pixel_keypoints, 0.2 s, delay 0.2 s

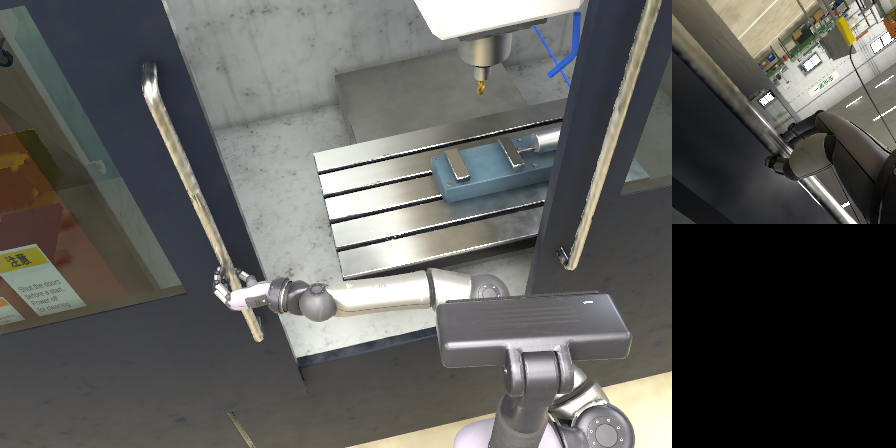R -211 99 1128, -60 -56 57, -79 52 -32, 5, tips 13 24 104, 18 40 102, 3 43 102, -11 43 101. Camera 2183, -12 -64 -76

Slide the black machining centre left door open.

R425642497399573499384589496t500494500i500507500m500508500r500508500
